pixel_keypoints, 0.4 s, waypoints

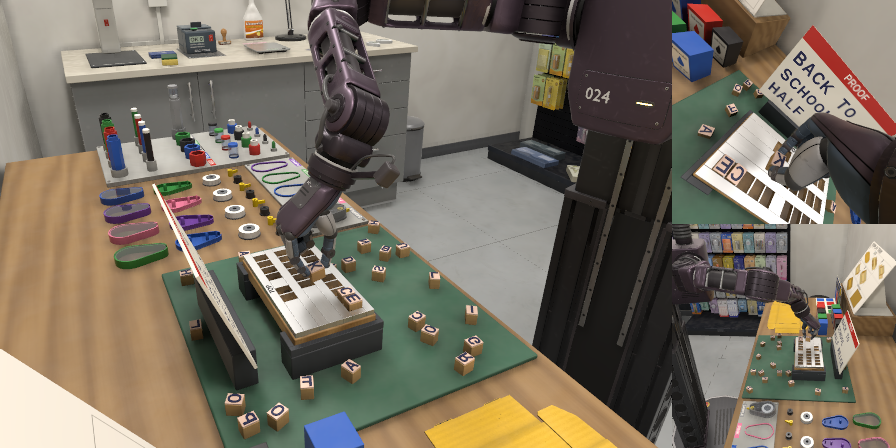R -29 55 701, 15 83 54, -89 35 -30, 8, tips 13 25 104, 13 52 106, 6 38 53, -9 35 47, -18 35 43. Base. Camera 491, 0 -89 -46

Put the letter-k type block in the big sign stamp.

R414435537443537542431546547t501513496i502487496r500499501l500500500 B500500500
